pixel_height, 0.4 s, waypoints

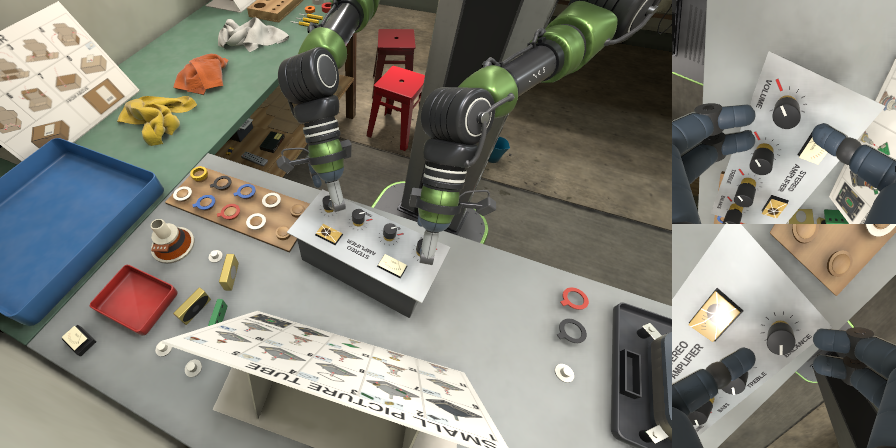R -36 547 463, -2 100 5, -33 -5 94, 44, tips 0 -31 129, 12 30 130, -12 30 130. L 143 544 351, 1 100 5, -23 5 -97, 44, tips 0 31 130, 12 -30 130, -12 -30 130. Base. Camera 703, -3 81 58, 100 4 0

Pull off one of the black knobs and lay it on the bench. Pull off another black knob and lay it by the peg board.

R328200142500500500490t500505500i500495500m500495500 L424244145500500500490t500495500i500505500m500505500 B500500500
